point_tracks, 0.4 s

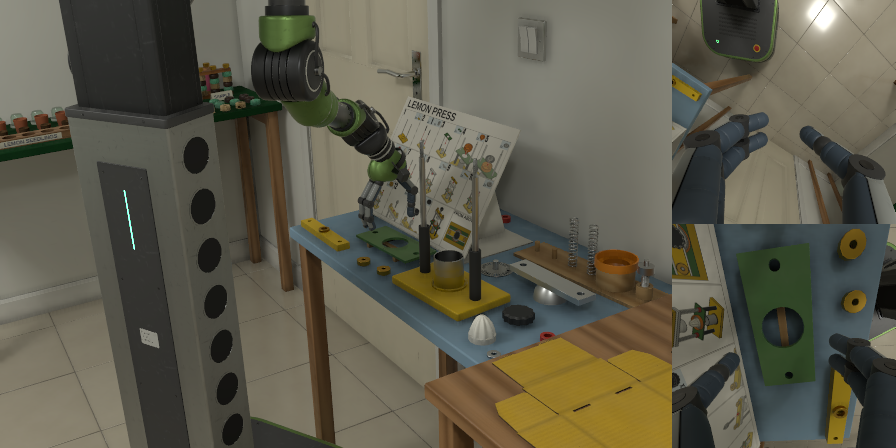R 119 -17 1805, 8 94 35, -86 23 -44, 92, tips 0 -55 145, 12 54 147, -12 54 147. L -401 -330 1959, 7 93 36, -87 -13 48, 32, tips 0 25 146, 12 -24 146, -12 -24 146. Base. Camera 732, -7 -93 -37
0: (386.2, 163.2, 1.763)
1: (410.1, 209.6, 1.830)
2: (367.5, 221.4, 1.780)
3: (0.000, -0.055, 0.145)
4: (0.012, 0.054, 0.147)
5: (-0.012, 0.054, 0.147)
10: (160.3, 34.5, 1.915)
11: (159.2, 84.8, 1.972)
12: (175.9, 85.8, 1.947)
13: (0.000, 0.025, 0.146)
14: (0.012, -0.024, 0.146)
15: (-0.012, -0.024, 0.146)
base: (0.000, 0.000, 0.000)

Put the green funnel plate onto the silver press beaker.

0: (385.7, 166.3, 1.766)
1: (409.2, 212.1, 1.835)
2: (367.5, 224.6, 1.782)
3: (0.000, -0.056, 0.145)
5: (-0.012, 0.055, 0.147)
10: (160.3, 34.5, 1.915)
11: (159.2, 84.8, 1.972)
12: (176.0, 85.8, 1.947)
13: (0.000, 0.025, 0.145)
14: (0.012, -0.024, 0.147)
15: (-0.012, -0.024, 0.147)
